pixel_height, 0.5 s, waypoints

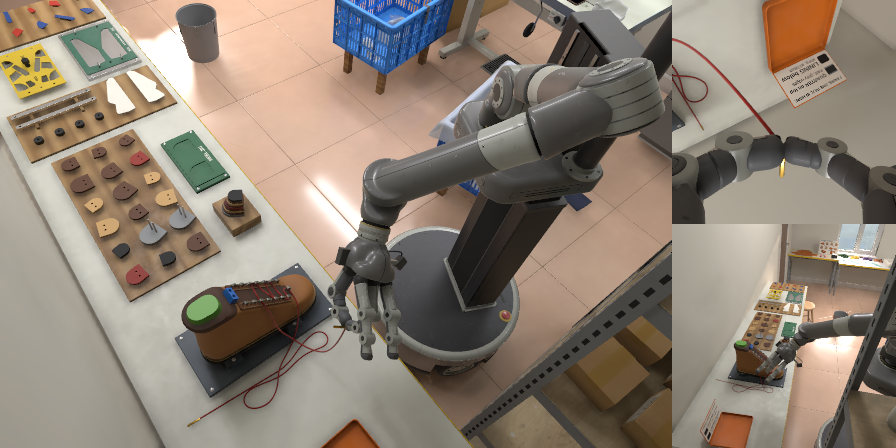R 67 878 368, -22 66 -72, 51 -55 -66, 0, tips 0 -11 158, 30 104 171, 0 9 161, -30 104 171. Base. Camera 1128, 4 82 57, 100 -5 0

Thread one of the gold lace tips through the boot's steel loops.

R301315216485575455500t500503499i500499501m500494497r500499501 B500500500
